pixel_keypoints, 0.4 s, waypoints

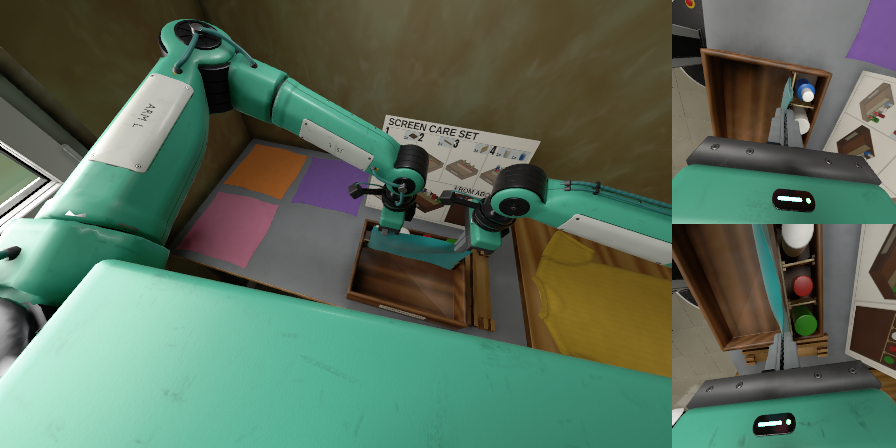R 310 55 559, 0 54 84, 26 -81 52, 2. L 130 15 585, 0 54 84, 27 -81 52, 2. Base. Head 12 57. Camera 655, 0 -54 -84

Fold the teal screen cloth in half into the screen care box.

R649491499621534502621527495 L558464502548504498548510505 B500500500 E500500
